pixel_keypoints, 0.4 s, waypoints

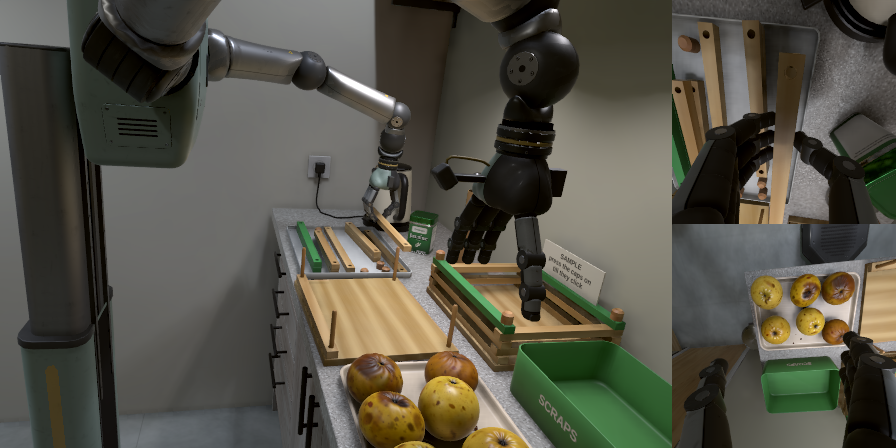R 191 61 577, -9 95 31, -19 -32 93, 126, tips 0 -75 145, 23 74 147, 0 74 147, -23 74 147. L 132 -28 1492, -15 95 29, 96 7 26, 16, tips 0 18 144, 23 -16 146, 0 -16 146, -23 -16 146. Base. Camera 521, 8 -95 -31

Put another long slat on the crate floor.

R678429499i500500500m500500500r500500500 L554414438550476439543474441t500476488i500513495m500514495r500513495 B500500500
